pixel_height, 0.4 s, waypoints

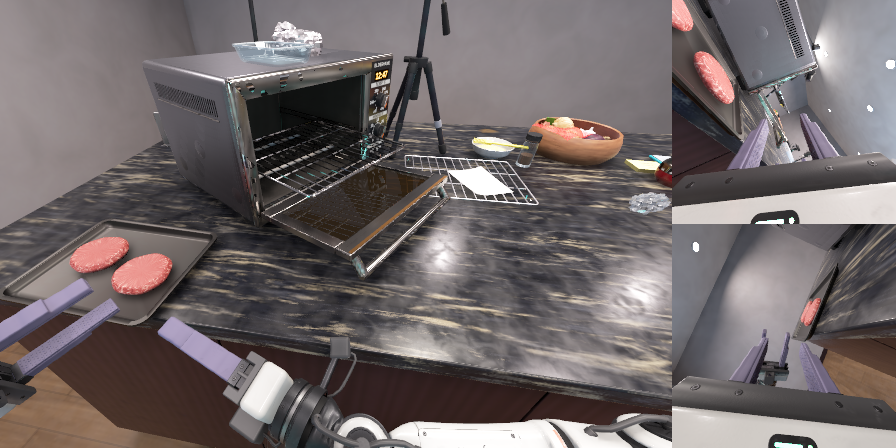R -203 353 220, -88 -7 47, 6 97 24, 56. L -343 329 264, 65 -17 74, 6 -96 -27, 57. Camera 428, 0 59 81, 100 0 0

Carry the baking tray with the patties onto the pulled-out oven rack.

R134361011473524509500 L070340010469466488500
